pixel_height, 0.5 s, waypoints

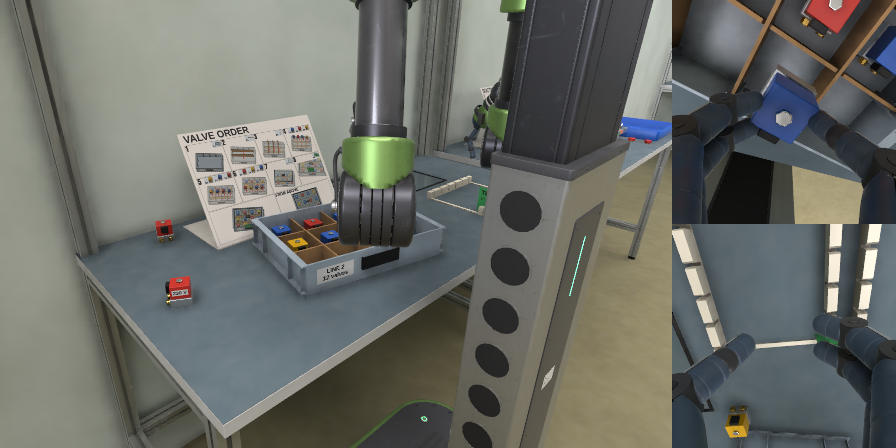R 454 360 1332, 0 100 0, 69 0 -73, 44, tips 0 -31 146, 12 30 147, -12 30 147. L 116 381 939, 0 100 -1, 55 1 84, 34, tips 0 26 145, 12 -23 147, -12 -26 146. Base. Camera 512, 0 41 91, 100 -1 0

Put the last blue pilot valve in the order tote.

R481155152500500500499t500501500i500500500m500499500 L383227082499500502485t500485495i500515495m500511497 B500500500
